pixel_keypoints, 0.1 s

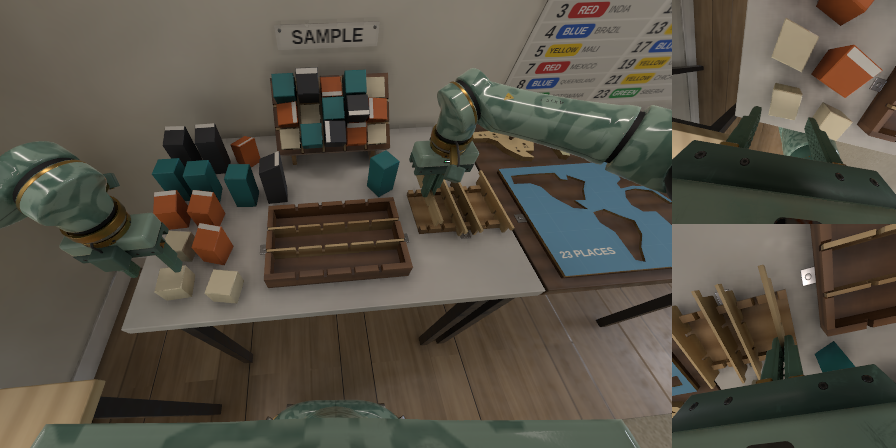R 206 -75 596, 0 57 82, -100 7 -5, 4. L -318 75 470, -1 57 82, 99 -11 9, 62. Base. Camera 529, 0 -57 -82

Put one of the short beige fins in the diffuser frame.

R610351406594427421586428422 L272506500
